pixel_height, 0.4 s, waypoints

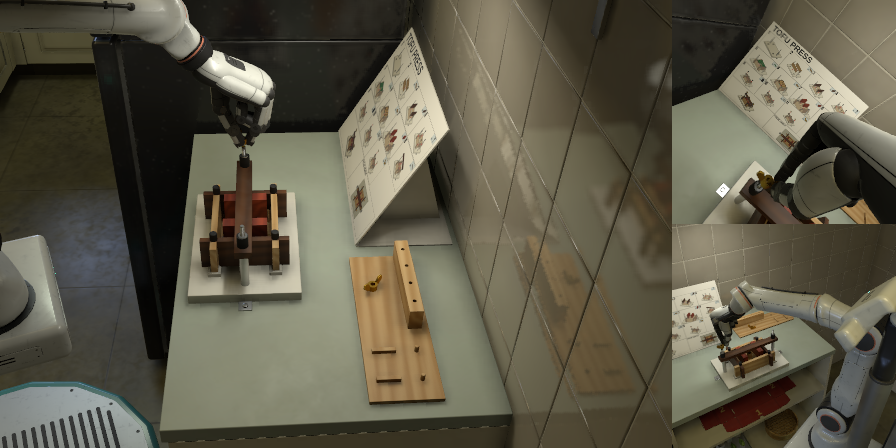R -146 767 1213, -1 100 0, 97 1 25, 0, tips 21 57 176, 23 77 178, 9 64 89, -14 60 80, -31 60 73. Base. Camera 950, 2 62 78, 100 -3 0

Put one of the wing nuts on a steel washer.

R244138179501499490500t502518493i503483493m500500500r500500500l501500500
